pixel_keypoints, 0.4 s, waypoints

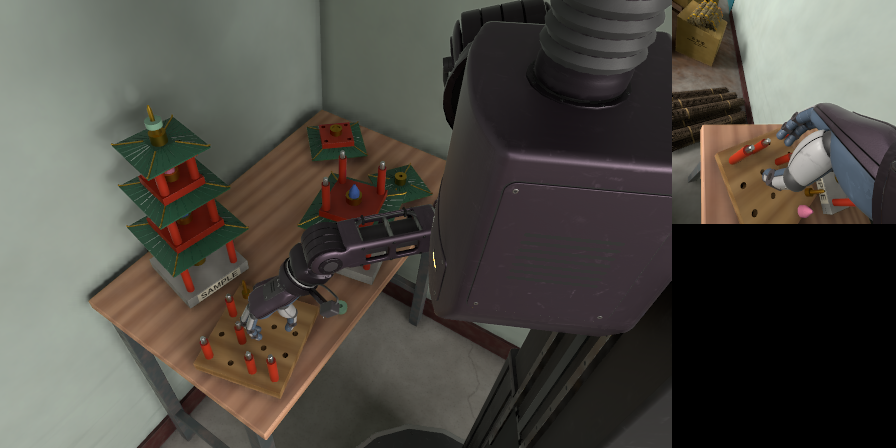R -107 179 869, 1 68 74, -98 14 -12, 39, tips 13 13 104, 20 65 105, 5 65 105, -8 34 55, -18 32 50. Base. Camera 1703, 0 -68 -74

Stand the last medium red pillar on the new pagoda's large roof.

R424629511451680513413694508t500500500i500501500m500500500r500499499l500500499 B500500500
